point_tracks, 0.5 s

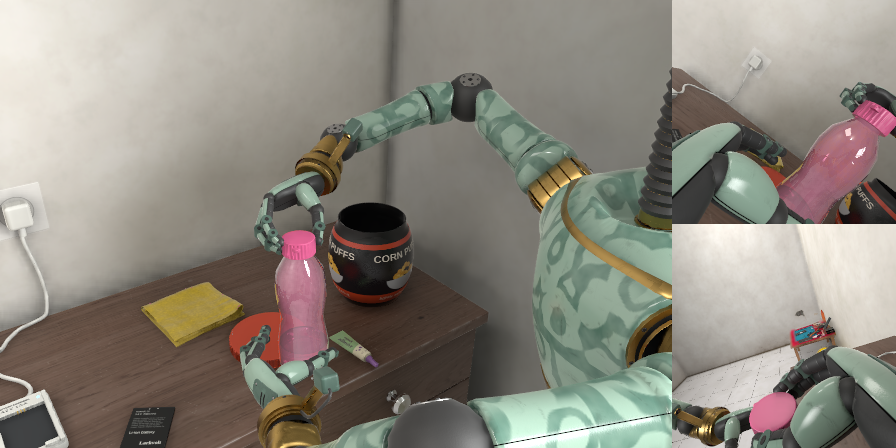R -51 20 775, 22 78 -59, -97 11 -22, 35, tips 12 12 104, 17 60 105, 4 60 105. L -49 147 756, 40 -34 85, 91 19 -36, 79, tips 13 7 104, 18 -84 106, 3 -85 105. Camera 599, 0 -89 -46
0: (278.9, 169.2, 0.845)
1: (316.0, 236.3, 0.781)
2: (272.7, 241.1, 0.769)
3: (0.012, 0.012, 0.104)
4: (0.017, 0.060, 0.105)
5: (0.004, 0.060, 0.105)
10: (242.6, 400.8, 0.654)
11: (331.6, 354.1, 0.738)
12: (259.5, 333.3, 0.774)
13: (0.013, 0.007, 0.104)
14: (0.018, -0.084, 0.106)
15: (0.003, -0.085, 0.105)

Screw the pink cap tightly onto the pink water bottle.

0: (284.1, 172.0, 0.833)
1: (332.4, 236.9, 0.777)
2: (303.0, 243.6, 0.762)
3: (0.015, 0.043, 0.096)
4: (0.017, 0.041, 0.099)
5: (0.003, 0.050, 0.102)
10: (276.2, 364.8, 0.715)
11: (354.8, 325.4, 0.799)
12: (286.9, 307.4, 0.835)
13: (0.013, 0.007, 0.105)
14: (0.018, -0.086, 0.106)
15: (0.004, -0.085, 0.105)
